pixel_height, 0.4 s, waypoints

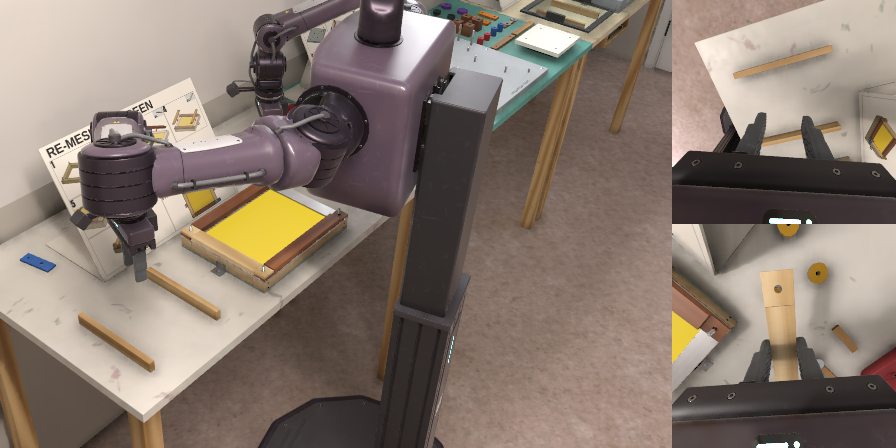R -100 1040 1686, 0 100 1, -25 -1 97, 29. L -304 963 1098, 0 100 0, -56 0 83, 42. Base. Camera 1131, 4 61 79, 100 -7 0

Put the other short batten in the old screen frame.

R286154091499562500471 L134266167 B500500500
